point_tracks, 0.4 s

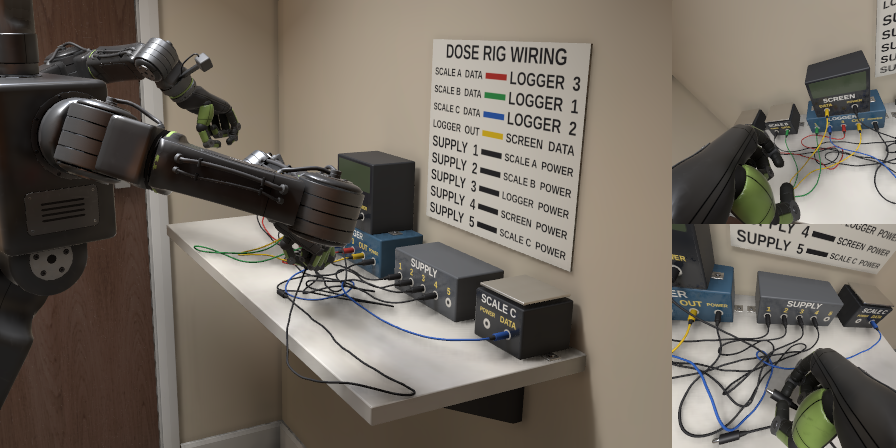R -53 84 1390, -12 83 55, 99 15 -2, 0, tips 19 36 106, 19 56 108, 7 44 63, -10 42 57, -22 41 51. L -229 -155 1533, 22 96 18, -55 28 -79, 10, tips 17 -29 106, 17 -65 108, 6 -43 74, -10 -40 66, -21 -39 59. Base. Camera 504, 1 -97 -25
0: (313.0, 214.5, 1.324)
1: (301.1, 267.7, 1.390)
2: (311.8, 269.3, 1.390)
3: (0.019, 0.036, 0.106)
4: (0.019, 0.056, 0.108)
5: (0.007, 0.044, 0.063)
6: (-0.010, 0.042, 0.057)
7: (-0.022, 0.041, 0.051)
10: (208.3, 89.1, 1.511)
11: (218.0, 148.8, 1.521)
12: (227.8, 145.9, 1.545)
13: (0.017, -0.029, 0.106)
14: (0.017, -0.065, 0.108)
15: (0.006, -0.043, 0.074)
16: (-0.010, -0.040, 0.066)
17: (-0.021, -0.039, 0.059)
base: (0.000, 0.000, 0.000)

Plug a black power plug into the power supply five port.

0: (359.3, 232.9, 1.243)
1: (347.9, 281.4, 1.325)
2: (356.4, 287.4, 1.315)
3: (0.022, 0.060, 0.089)
4: (0.025, 0.032, 0.089)
5: (0.007, 0.045, 0.063)
6: (-0.011, 0.042, 0.057)
7: (-0.021, 0.041, 0.051)
10: (208.4, 89.2, 1.511)
11: (218.0, 148.9, 1.521)
12: (227.8, 146.0, 1.545)
13: (0.016, -0.029, 0.106)
15: (0.006, -0.044, 0.074)
17: (-0.021, -0.039, 0.060)
